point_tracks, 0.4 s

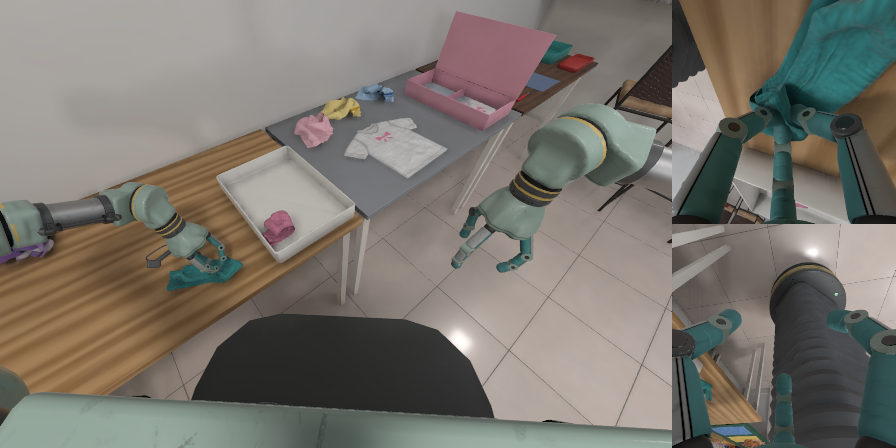R 275 57 497, -15 69 71, 1 72 -69, 89, tips 0 -53 147, 46 26 146, -46 26 147. L -324 112 690, 35 66 66, -89 1 46, 3, tips 0 14 147, 6 -4 146, -5 -5 146. Base. Head 3 52. Camera 1426, 0 -62 -79
0: (514.1, 207.5, 0.412)
1: (464.3, 231.2, 0.535)
2: (486.1, 275.8, 0.459)
3: (0.000, -0.053, 0.147)
4: (0.046, 0.026, 0.146)
5: (-0.046, 0.026, 0.147)
10: (183.7, 236.3, 0.610)
11: (213.8, 263.5, 0.695)
12: (219.4, 264.0, 0.684)
13: (0.000, 0.014, 0.147)
14: (0.006, -0.004, 0.146)
15: (-0.005, -0.005, 0.146)
base: (0.000, 0.000, 0.000)
head: (0.049, 0.900)

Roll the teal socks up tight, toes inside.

0: (514.1, 207.4, 0.412)
1: (464.3, 231.0, 0.535)
2: (486.1, 275.9, 0.459)
4: (0.046, 0.027, 0.146)
5: (-0.046, 0.027, 0.147)
10: (198.1, 239.5, 0.601)
11: (214.7, 263.5, 0.697)
12: (220.7, 265.5, 0.692)
13: (0.000, 0.004, 0.143)
14: (-0.003, 0.002, 0.140)
15: (0.003, 0.002, 0.141)
